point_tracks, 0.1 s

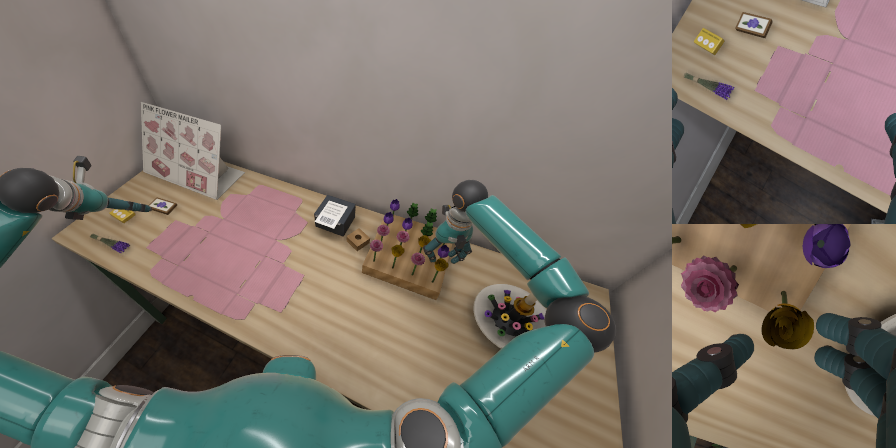R 297 92 849, 2 65 76, 99 -9 6, 39, tips 0 -28 145, 12 28 147, -12 28 146. L -529 -48 722, -16 2 99, 98 15 16, 126, tips 0 75 145, 12 -74 147, -12 -74 147. Base. Camera 898, -2 -64 -76
0: (454.3, 228.5, 0.758)
1: (432.0, 257.2, 0.848)
2: (452.6, 255.1, 0.851)
3: (0.000, -0.028, 0.145)
4: (0.012, 0.028, 0.147)
5: (-0.012, 0.028, 0.146)
10: (75.9, 197.2, 0.604)
11: (143.5, 207.3, 0.734)
12: (75.7, 197.6, 0.711)
13: (0.000, 0.075, 0.145)
14: (0.012, -0.074, 0.147)
15: (-0.012, -0.074, 0.147)
base: (0.000, 0.000, 0.000)

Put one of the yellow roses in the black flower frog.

0: (452.1, 233.8, 0.774)
1: (429.7, 261.4, 0.864)
2: (451.4, 259.2, 0.867)
3: (0.000, -0.030, 0.145)
4: (0.012, 0.030, 0.147)
5: (-0.012, 0.029, 0.146)
10: (75.9, 197.3, 0.604)
11: (143.5, 207.4, 0.734)
12: (75.7, 197.6, 0.711)
